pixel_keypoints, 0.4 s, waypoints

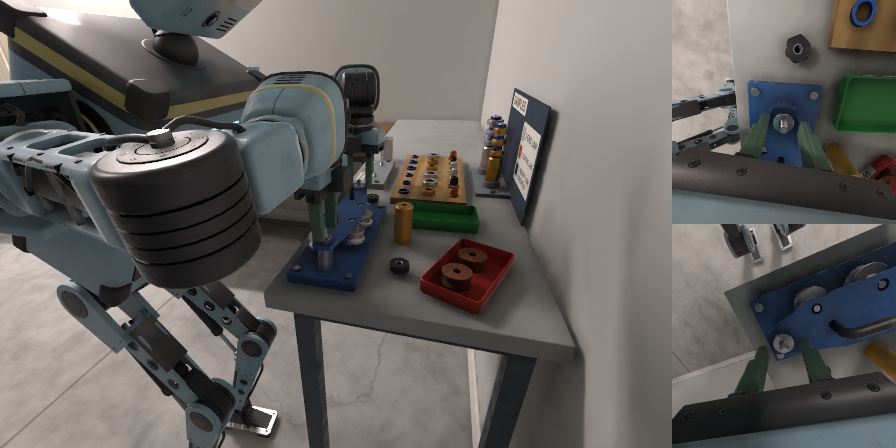R -19 6 594, 4 89 46, 41 -43 80, 42. L 58 -111 828, 4 90 44, 90 17 -41, 38. Base. Camera 374, -4 -89 -45

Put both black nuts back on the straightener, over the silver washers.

R528412513527524499530495523 L529357552543428558514428539 B500500500
